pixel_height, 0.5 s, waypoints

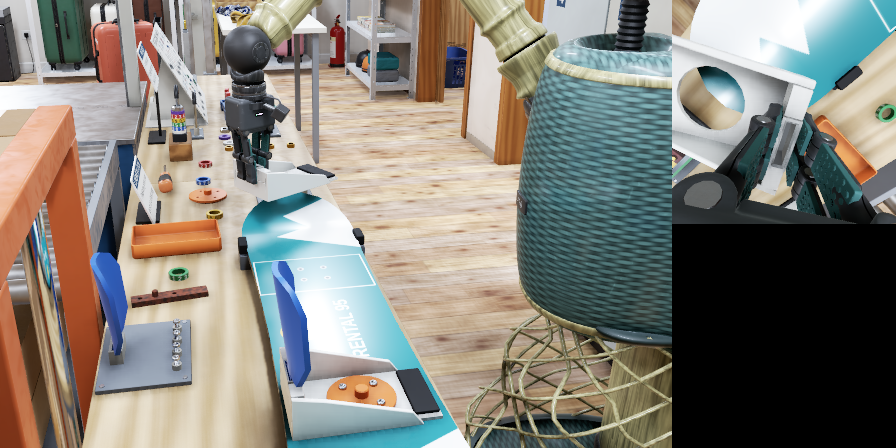R -159 450 1313, 0 100 0, -74 1 -67, 16. Base. Camera 600, 0 39 92, 100 0 0

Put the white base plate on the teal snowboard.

R258222119501546500484 B500500500
